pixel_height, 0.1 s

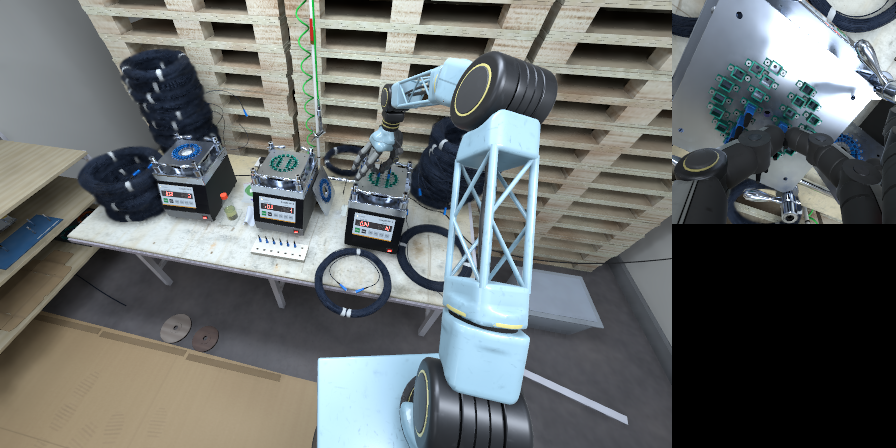R 173 669 855, -7 100 -2, -96 -7 -28, 0, tips 0 -11 175, 30 102 174, 0 10 178, -30 95 176. Base. Head -2 50. Camera 989, 0 76 65, 100 0 0

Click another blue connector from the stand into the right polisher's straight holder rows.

R379170313500500500501t500511496i500506496m500483493r500500500 B500500500
